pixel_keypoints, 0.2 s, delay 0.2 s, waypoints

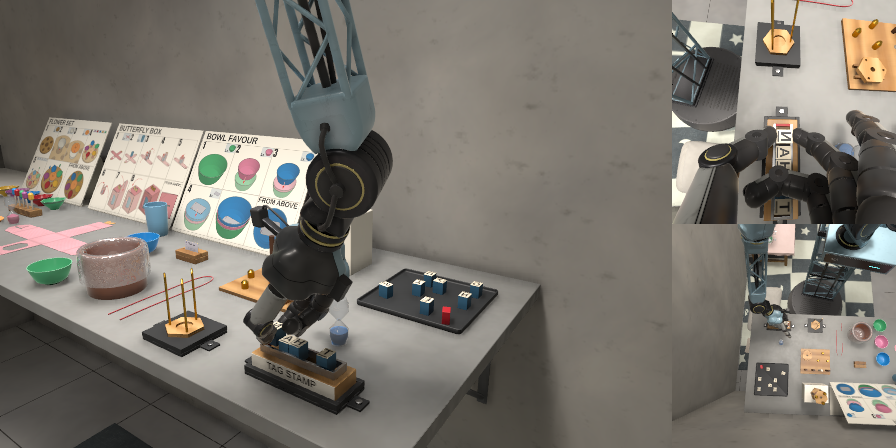R -84 143 724, -36 73 58, 60 -30 74, 17, tips 0 -21 176, 30 91 178, 0 20 179, -30 -25 119. Base. Camera 423, -1 -96 -29

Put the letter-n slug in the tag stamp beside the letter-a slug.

R470573501437661508449651494t500506498m500490496r500500500 B500500500
